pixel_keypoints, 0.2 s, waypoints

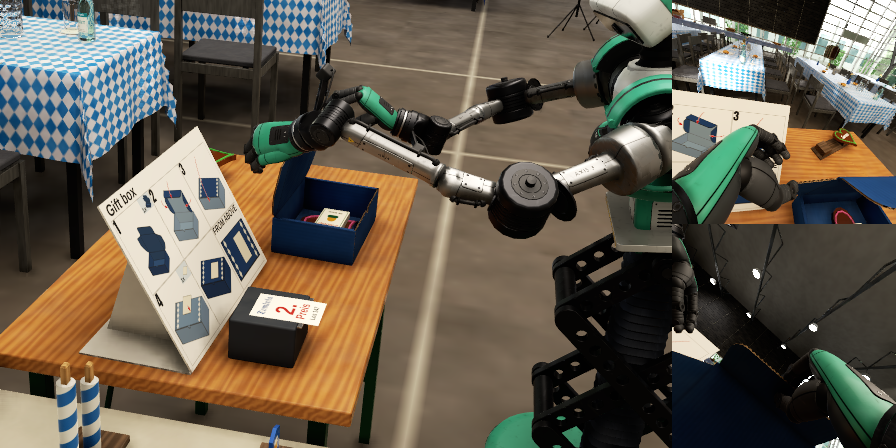R -16 -219 1843, -94 22 27, -32 -84 -44, 0, tips 16 41 123, 21 54 126, 4 52 125, -13 50 122, -27 51 110. L -110 -133 1669, 0 28 96, 100 8 -2, 31, tips 15 -24 124, 21 -71 126, 4 -70 125, -12 -71 122, -27 -73 109. Base. Camera 811, 8 -91 -40

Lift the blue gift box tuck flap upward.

R548354511492371509490353507t500514495i499489496m500496498r501495498l500497499 L435355501454394501423390501t500500500i500500500m500501500r500500500l500500500 B500500500
